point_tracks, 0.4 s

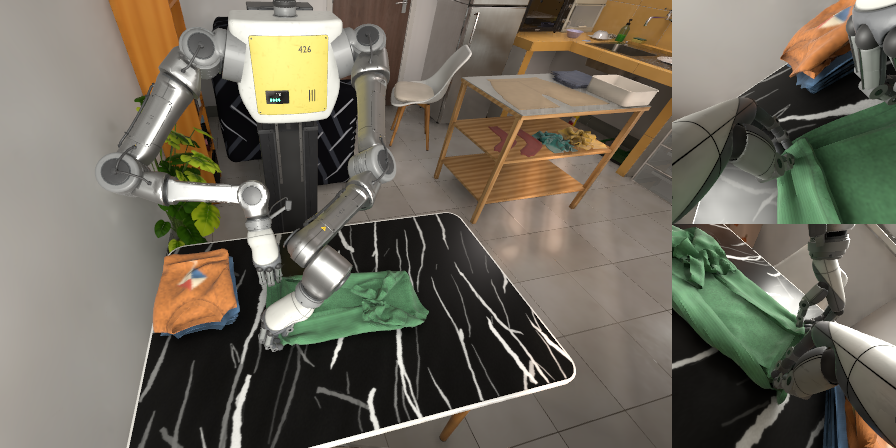R -169 147 863, -4 74 67, 30 65 -70, 0, tips 18 47 134, 26 57 136, 5 55 135, -12 52 131. L -128 262 751, -4 74 67, 91 -25 34, 5, tips 18 -45 132, 24 -66 134, 7 -67 134, -11 -65 131. Base. Camera 1461, 4 -74 -67
0: (268.9, 246.5, 0.782)
1: (272.7, 273.8, 0.870)
2: (273.9, 279.5, 0.856)
3: (0.018, 0.047, 0.134)
4: (0.026, 0.057, 0.136)
5: (0.005, 0.055, 0.135)
6: (-0.012, 0.052, 0.131)
10: (277.5, 304.4, 0.671)
11: (286.6, 330.9, 0.756)
12: (276.3, 334.8, 0.747)
13: (0.018, -0.045, 0.132)
14: (0.024, -0.066, 0.134)
15: (0.007, -0.067, 0.134)
16: (-0.011, -0.065, 0.131)
base: (0.000, 0.000, 0.000)

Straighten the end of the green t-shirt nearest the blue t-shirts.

3: (0.024, 0.090, 0.107)
4: (0.018, 0.029, 0.122)
5: (0.006, 0.042, 0.127)
10: (277.3, 303.8, 0.669)
11: (287.7, 329.9, 0.755)
12: (274.8, 334.9, 0.744)
13: (0.016, -0.039, 0.134)
14: (0.025, -0.067, 0.135)
15: (0.007, -0.067, 0.135)
16: (-0.011, -0.063, 0.132)
